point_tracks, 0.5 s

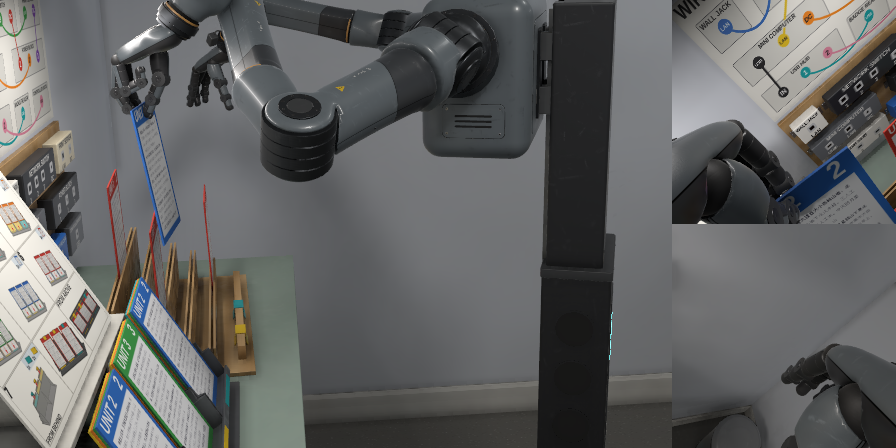R -283 -275 2150, 4 96 28, -75 -16 64, 96, tips 17 -13 122, 29 106 123, 6 107 125, -18 107 121. L -298 -177 1461, -2 96 28, 100 3 -3, 0, tips 16 -40 123, 24 -53 124, 6 -53 124, -14 -42 56. Base. Camera 689, -4 -96 -28
0: (206.1, 48.1, 2.116)
1: (227.4, 103.7, 2.113)
2: (193.3, 99.7, 2.187)
3: (0.017, -0.013, 0.122)
4: (0.029, 0.106, 0.123)
5: (0.006, 0.107, 0.125)
6: (-0.018, 0.107, 0.121)
10: (138.7, 28.5, 1.427)
11: (148.1, 108.0, 1.461)
12: (135.2, 107.6, 1.461)
13: (0.016, -0.040, 0.123)
14: (0.024, -0.053, 0.124)
15: (0.006, -0.053, 0.124)
16: (-0.014, -0.042, 0.056)
base: (0.000, 0.000, 0.000)

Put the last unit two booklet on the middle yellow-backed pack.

0: (206.1, 48.4, 2.117)
1: (227.4, 104.0, 2.114)
2: (193.3, 99.9, 2.188)
10: (115.5, 80.3, 1.340)
11: (142.5, 160.8, 1.373)
12: (129.0, 163.2, 1.374)
13: (0.022, -0.071, 0.106)
14: (0.023, -0.036, 0.116)
15: (0.006, -0.037, 0.115)
16: (-0.013, -0.042, 0.057)
